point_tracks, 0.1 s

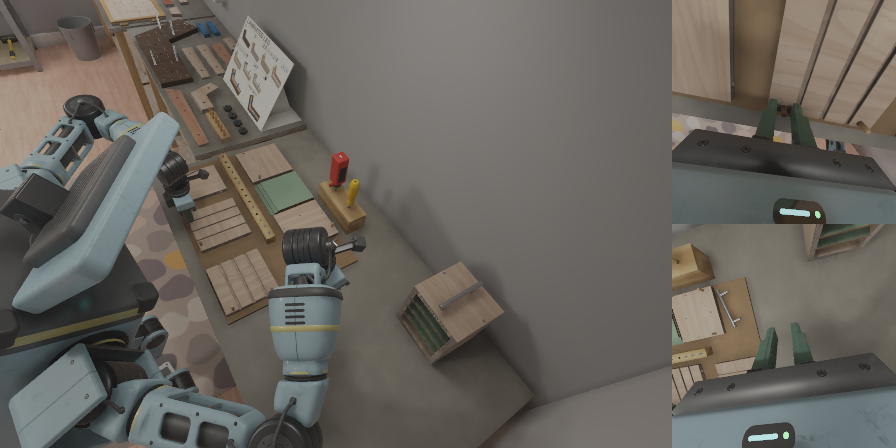R -1 124 790, 24 40 88, 52 71 -47, 20. L -470 -27 1100, -10 60 80, 52 72 -47, 20. Base. Camera 944, 11 -60 -79
0: (319.9, 261.5, 0.684)
1: (330.0, 270.4, 0.800)
2: (339.1, 284.2, 0.781)
10: (177.8, 189.3, 1.005)
11: (189.7, 219.1, 1.091)
12: (185.6, 210.2, 1.110)
base: (0.000, 0.000, 0.000)

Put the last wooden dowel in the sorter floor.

0: (319.7, 261.6, 0.684)
1: (329.8, 270.4, 0.800)
2: (339.0, 284.3, 0.781)
10: (177.8, 189.0, 1.004)
11: (189.6, 218.9, 1.090)
12: (185.6, 210.0, 1.109)
